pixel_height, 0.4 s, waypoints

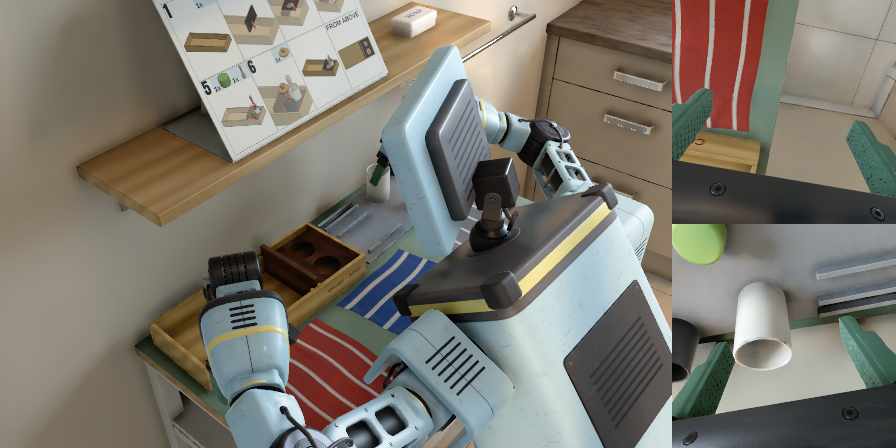R 86 935 1428, -32 92 24, -60 0 -80, 87. L -168 858 731, 0 100 0, -69 0 -72, 110. Base. Camera 1052, -2 61 79, 100 4 0

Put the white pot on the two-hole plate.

R390166115502513504500 L251373194 B500500500
